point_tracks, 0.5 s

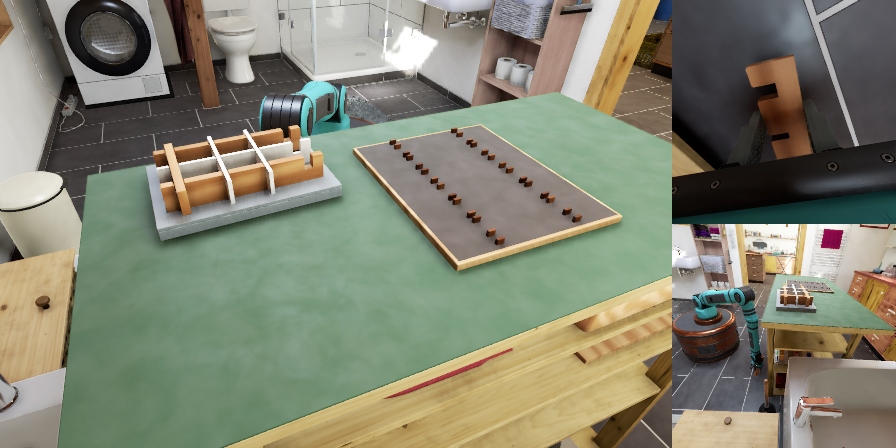R -130 389 1460, 0 79 61, -15 -60 78, 41. Base. Camera 1253, 0 -79 -62
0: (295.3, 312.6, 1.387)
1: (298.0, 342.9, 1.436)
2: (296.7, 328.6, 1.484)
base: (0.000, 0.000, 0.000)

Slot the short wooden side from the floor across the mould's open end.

0: (290.4, 271.6, 1.346)
1: (293.3, 303.1, 1.399)
2: (292.2, 291.8, 1.439)
